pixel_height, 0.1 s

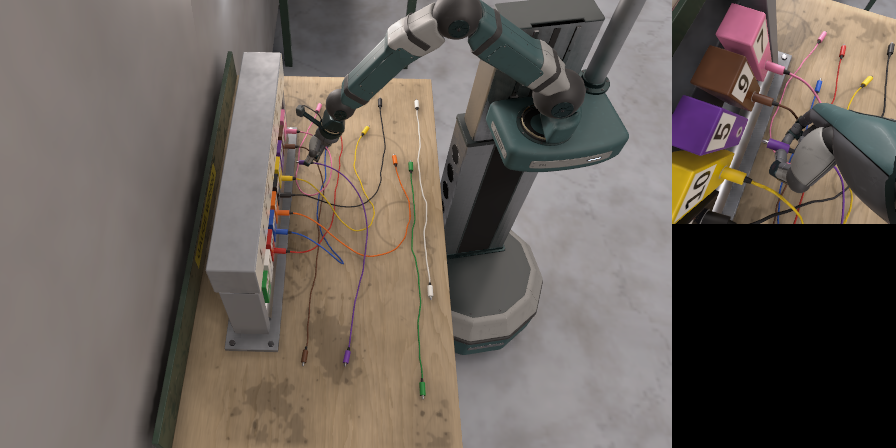R -80 1233 978, -46 71 -54, 13 66 74, 2, tips 19 36 106, 18 59 107, 7 45 62. Base. Camera 1340, 0 84 54, 100 0 0

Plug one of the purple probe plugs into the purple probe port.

R304166107500499500498t501506497i500496498m500500500 B500500500
